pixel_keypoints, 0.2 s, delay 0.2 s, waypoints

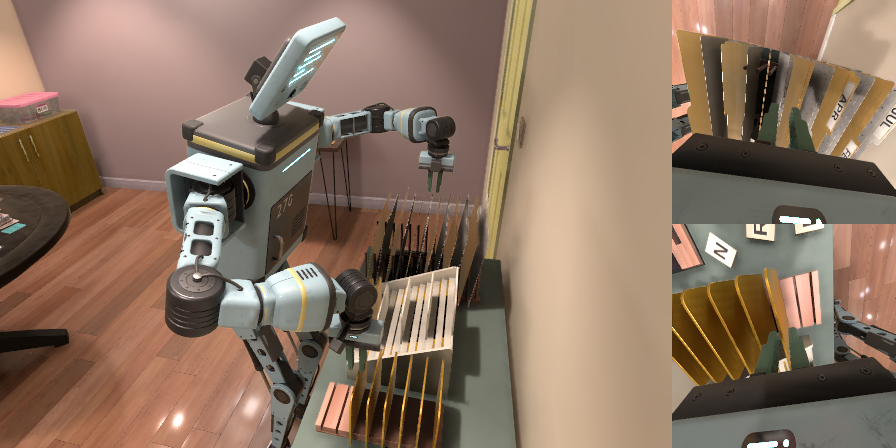R 47 315 981, 4 87 50, -96 -10 24, 15. L 333 -123 1483, 1 86 50, 96 13 -25, 17. Base. Camera 1686, -5 -87 -49

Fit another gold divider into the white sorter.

R521652505529714504514710504 L600395500 B500500500
